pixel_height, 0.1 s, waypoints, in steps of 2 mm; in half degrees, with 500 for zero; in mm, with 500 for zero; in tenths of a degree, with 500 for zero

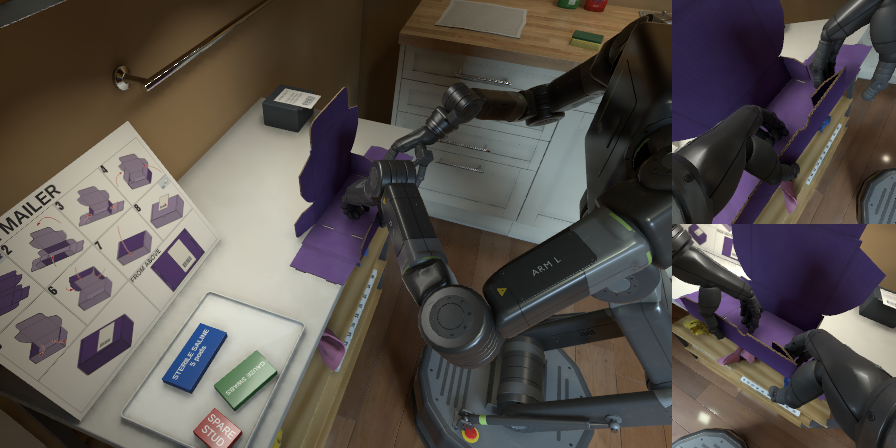R 176 684 842, -8 91 -42, -98 0 19, 49, tips 15 15 124, 21 79 126, 4 78 125, -13 79 122, -28 80 109. L 96 699 736, 19 98 8, 60 -5 -79, 47, tips 15 -14 124, 21 -75 125, 4 -76 124, -12 -70 121, -27 -73 109. Base. Camera 1539, 1 70 71, 100 -2 0

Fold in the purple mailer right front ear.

R404181427500500500501t500500500i500499500m500500499r500500500l500500500 L373216417499500498501t500500500i500500500m500500501r500499500l500499500 B500500500
